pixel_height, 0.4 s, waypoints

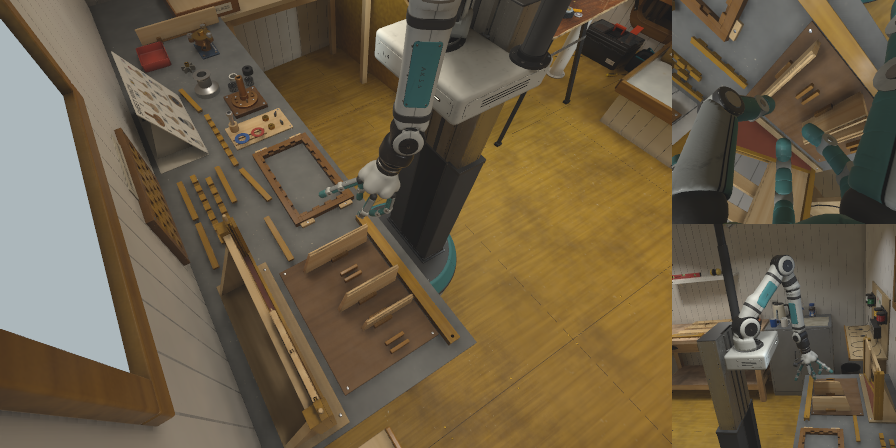R 55 755 541, -32 95 -4, 32 7 -95, 40, tips 0 -28 147, 113 -36 129, 17 23 146, -17 23 146, -112 -36 129. Base. Camera 993, -2 84 54, 100 3 0

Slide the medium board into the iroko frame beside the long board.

R370215134489476506501t500500500i501500500m500500500r500500500l500500500 B500500500
